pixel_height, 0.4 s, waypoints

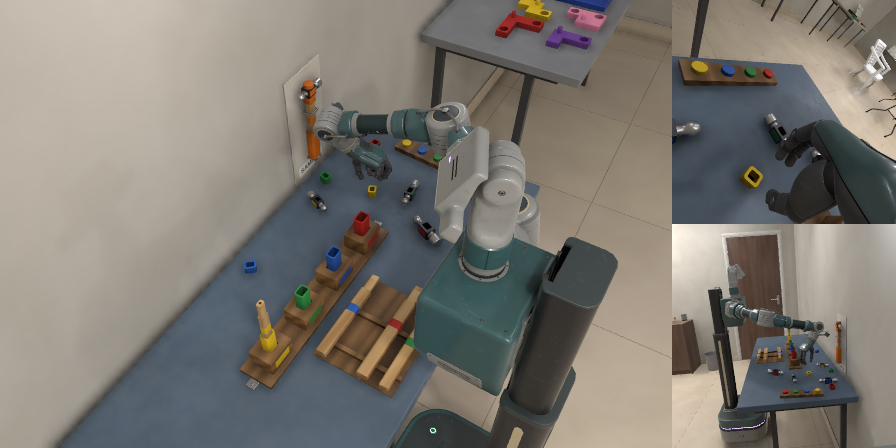R 45 1216 1268, -1 100 0, 100 1 1, 36, tips 15 22 125, 24 72 125, 6 72 125, -10 40 66, -21 39 60. Base. Camera 1304, -3 74 67, 100 4 0

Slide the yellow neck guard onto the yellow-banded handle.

R371178061501521501501t500500500i500501500m500500500r500500499l500500500 B499500500
